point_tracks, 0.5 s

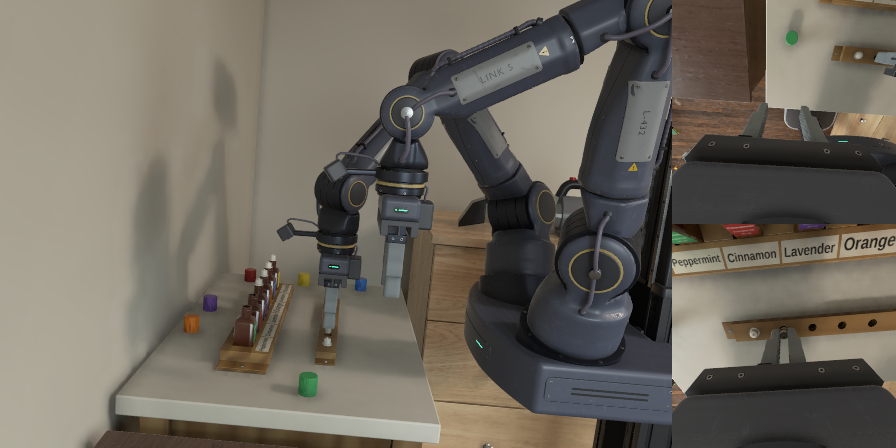R -11 163 1054, -9 98 17, 2 -17 98, 11. L 73 78 821, -8 98 17, 3 -17 98, 46. Base. Camera 383, 8 -98 -17
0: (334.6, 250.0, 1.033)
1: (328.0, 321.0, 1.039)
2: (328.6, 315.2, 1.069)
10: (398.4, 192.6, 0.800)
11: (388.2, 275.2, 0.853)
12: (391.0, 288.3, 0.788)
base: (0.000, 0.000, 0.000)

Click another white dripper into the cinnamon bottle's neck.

0: (302.8, 199.7, 1.008)
1: (297.1, 272.0, 1.019)
2: (298.1, 269.0, 1.038)
10: (398.7, 192.4, 0.800)
11: (388.5, 275.0, 0.854)
12: (391.3, 288.1, 0.788)
